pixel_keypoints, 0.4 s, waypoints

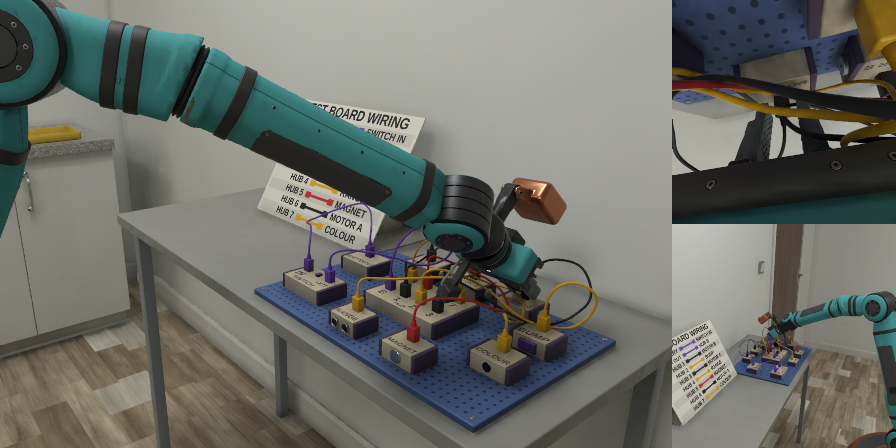R 289 98 927, 58 50 65, -62 -25 74, 26. Camera 1199, 0 -95 -31

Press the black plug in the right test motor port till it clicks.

R653540500690596511679590490
